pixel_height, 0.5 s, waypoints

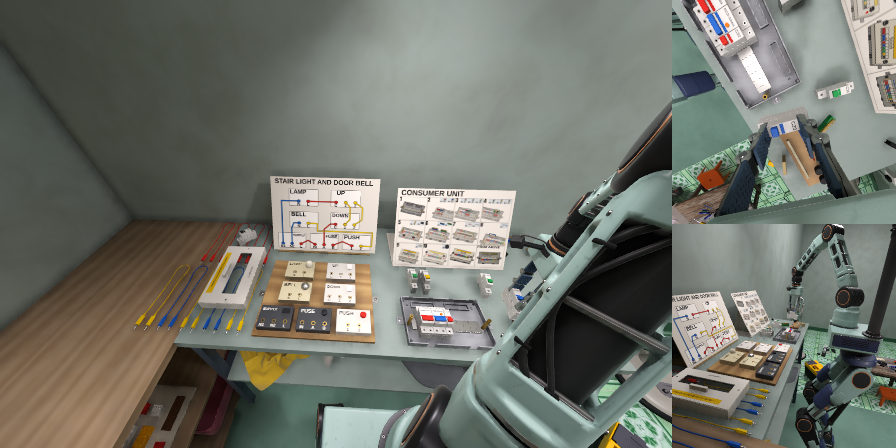R 499 539 335, 1 100 0, 26 -1 97, 44. Base. Camera 696, 0 65 76, 100 0 0

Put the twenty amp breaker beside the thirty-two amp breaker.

R520294157500500500488 B512576501
